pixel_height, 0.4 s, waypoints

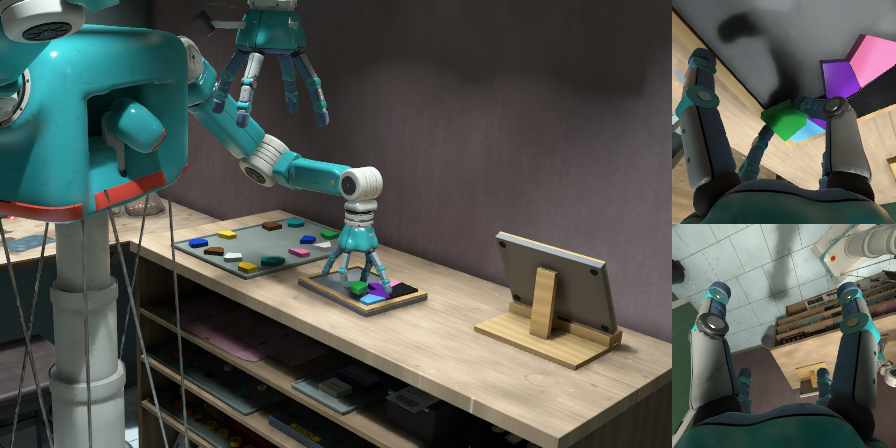R -77 172 1080, 0 100 0, 36 0 93, 126, tips 0 -73 123, 72 0 123, 0 72 123, -72 0 123. L 72 630 1706, 0 100 -5, 62 4 78, 36, tips 0 24 123, 83 0 118, 0 -25 123, -83 0 118. Base. Camera 676, 1 28 96, 100 -5 0

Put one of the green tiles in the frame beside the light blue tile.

R268109505500500500500m500500500 L354287035500500501486t500494498i500500500m500507497r500500500 B501500500
